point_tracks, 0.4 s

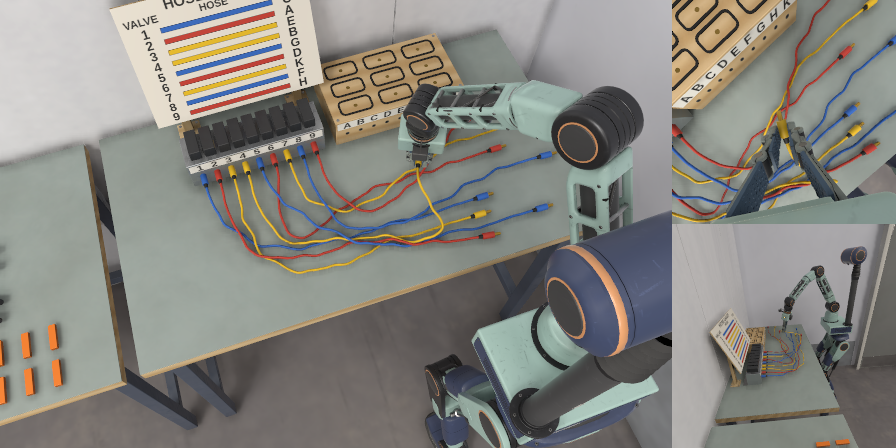R 192 -150 1376, 9 23 97, 99 12 -12, 14. Base. Camera 1295, -3 -45 -89
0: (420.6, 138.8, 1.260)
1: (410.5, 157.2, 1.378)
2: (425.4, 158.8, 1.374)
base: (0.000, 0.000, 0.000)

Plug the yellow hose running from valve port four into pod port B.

0: (383.8, 128.1, 1.329)
1: (374.2, 147.4, 1.445)
2: (382.3, 145.5, 1.446)
